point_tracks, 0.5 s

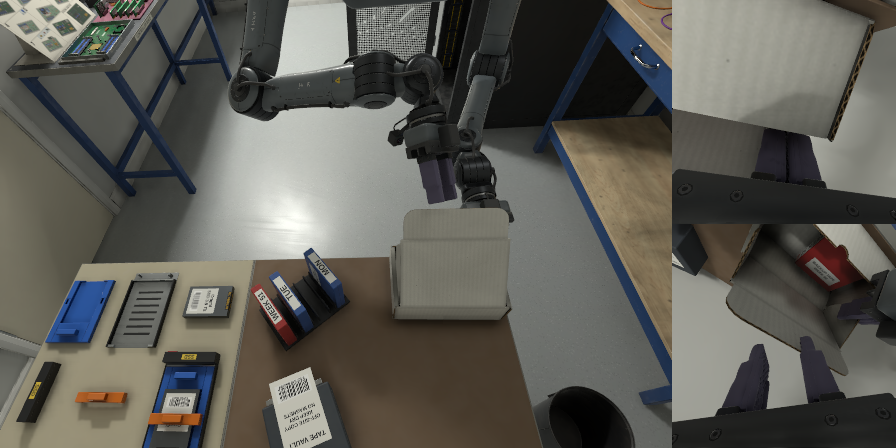R 190 -52 609, 20 98 2, 73 -17 66, 34. L 316 71 672, 5 89 -45, 100 -5 2, 6. Base. Camera 710, -9 -56 -82
0: (427.8, 128.1, 0.607)
1: (432.9, 195.8, 0.592)
2: (448.7, 192.5, 0.627)
10: (480.4, 206.1, 0.726)
11: (501.6, 258.8, 0.673)
12: (488.4, 259.5, 0.672)
base: (0.000, 0.000, 0.000)

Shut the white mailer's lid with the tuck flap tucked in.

0: (461.4, 124.6, 0.537)
1: (466.2, 202.5, 0.542)
2: (470.5, 195.1, 0.587)
10: (480.2, 206.1, 0.726)
11: (499.9, 258.9, 0.673)
12: (489.8, 259.5, 0.673)
